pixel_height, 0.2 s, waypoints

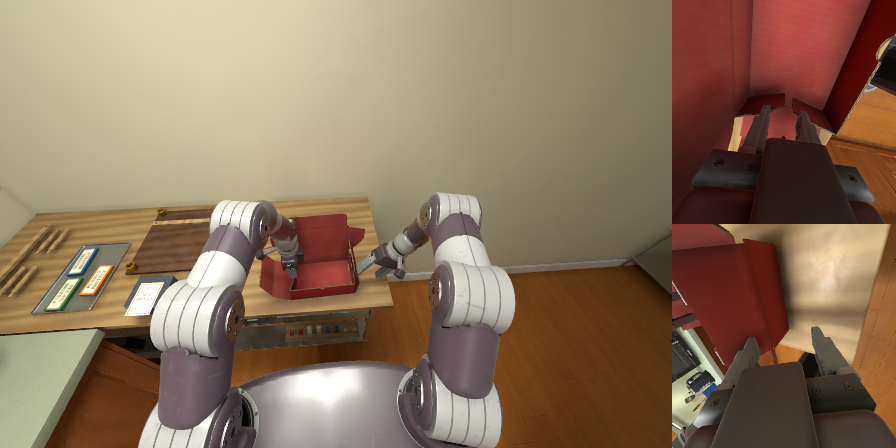R 116 755 459, -56 83 -7, 82 56 11, 75. L -155 768 478, 0 100 2, 13 2 -99, 39. Base. Camera 845, 0 74 67, 100 0 0

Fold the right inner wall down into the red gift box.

R356273082500500502496 L292270069498500500501 B500500500
